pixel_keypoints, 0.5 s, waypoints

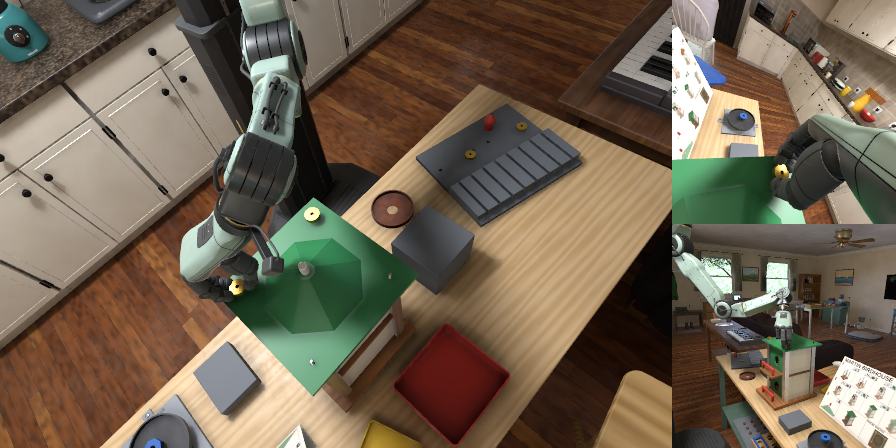R -162 100 654, 18 51 84, -97 23 7, 17, tips 20 38 148, 31 73 150, 8 74 149, -13 51 67. Base. Camera 915, -18 -50 -85

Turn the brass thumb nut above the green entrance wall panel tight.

R368540497407589498395589501t502515496i499491497m501493497r500499501 B500500500
